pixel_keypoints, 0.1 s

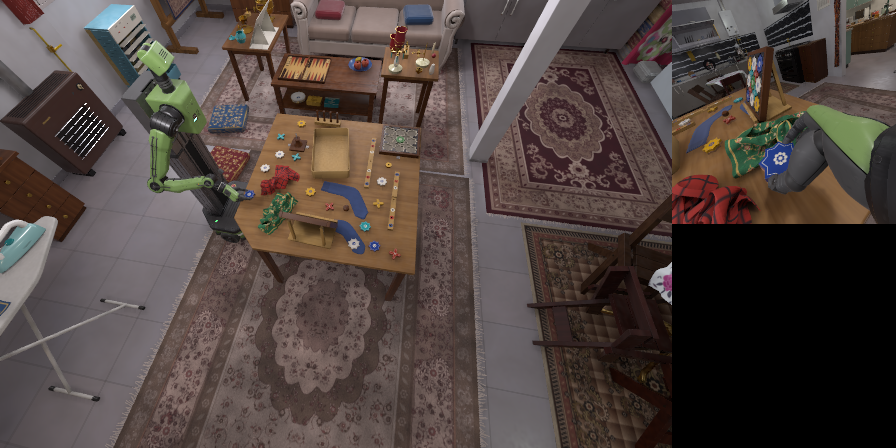R -525 -176 1679, 68 0 73, 48 76 -44, 33, tips 14 13 125, 15 77 125, 7 44 64, -10 41 56. Base. Camera 1482, -3 -49 -87

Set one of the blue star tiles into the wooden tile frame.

R392451494410450491412456496t501518498i502482497m500500499r500500500 B500500500
